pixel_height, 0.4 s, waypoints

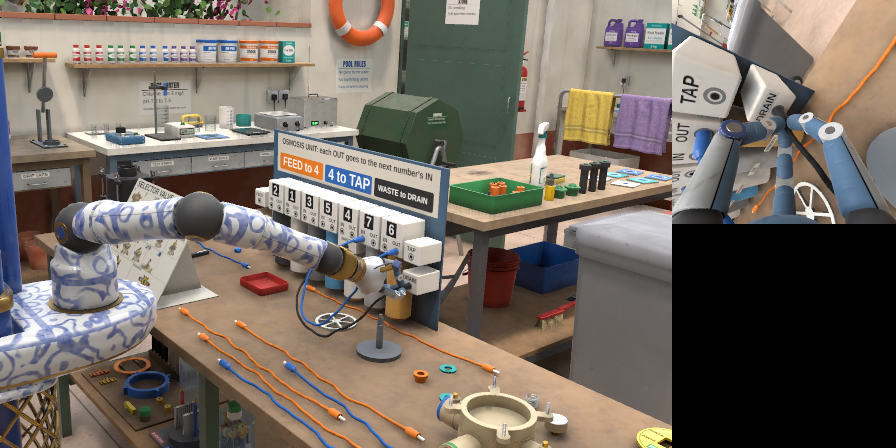R 175 606 1675, 71 44 55, -35 90 -26, 4, tips 0 -7 143, 8 8 147, -9 7 147. Base. Camera 741, 1 26 97, 100 -4 0

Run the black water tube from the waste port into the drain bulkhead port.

R402283135500499500496t500499502i491492496m508494496 B500500500
